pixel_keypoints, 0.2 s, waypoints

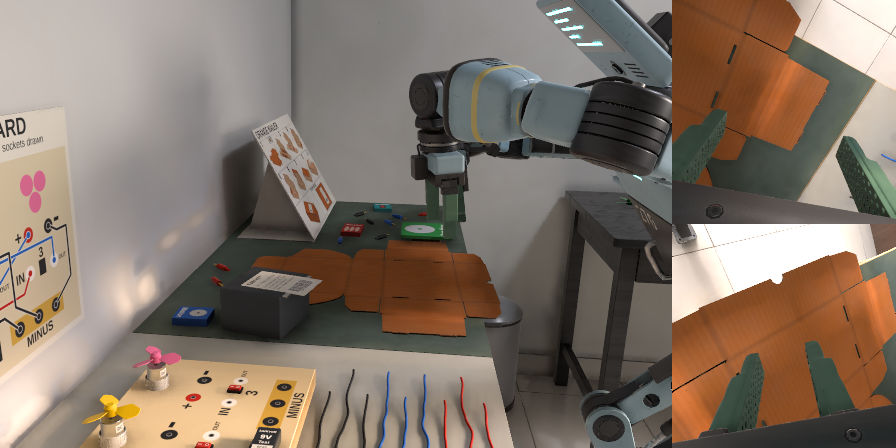R 265 -24 1360, 2 92 -38, -22 -37 -90, 35. L 174 -4 1054, 7 95 30, 12 29 -95, 90. Base. Camera 1232, 1 -96 -26

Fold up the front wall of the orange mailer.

R632426504640502484637480489 L594398548607514549585487543 B500500500
